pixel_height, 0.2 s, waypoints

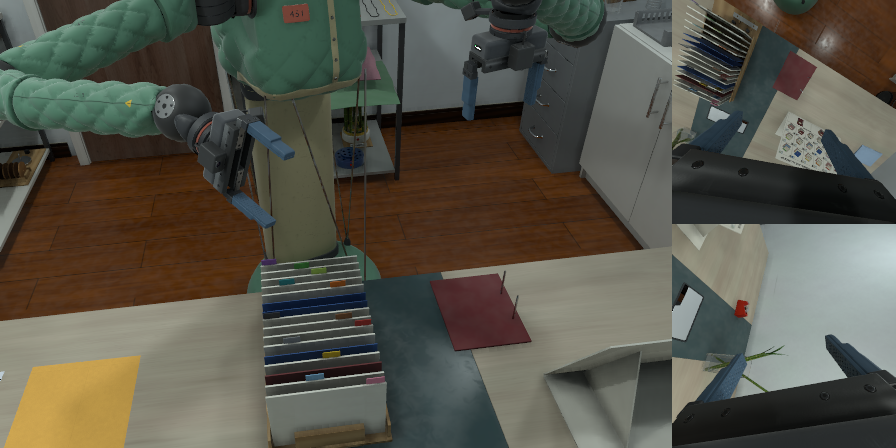R -102 470 686, 71 23 -67, 31 -95 0, 110. L 257 462 902, 0 100 0, 92 0 38, 110. Base. Camera 1012, -2 62 79, 100 3 0

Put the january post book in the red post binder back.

R286214493529511507500 L499103550500500500500 B500500500
